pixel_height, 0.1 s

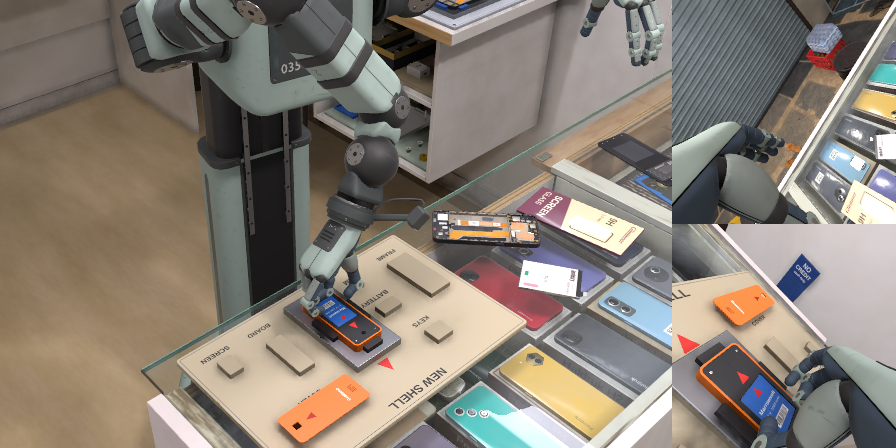R 0 778 839, 8 99 -10, -74 0 -68, 23, tips 14 15 91, 14 64 91, 5 37 62, -8 34 55. L 373 501 1059, 0 100 0, -50 0 87, 81, tips 13 10 103, 18 -89 104, 3 -89 105, -11 -90 102. Base. Camera 818, 0 61 80, 100 0 0

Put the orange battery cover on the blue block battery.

R333303043500500500501t500500500i500500500m500500500r500500500 L611043317 B500500500
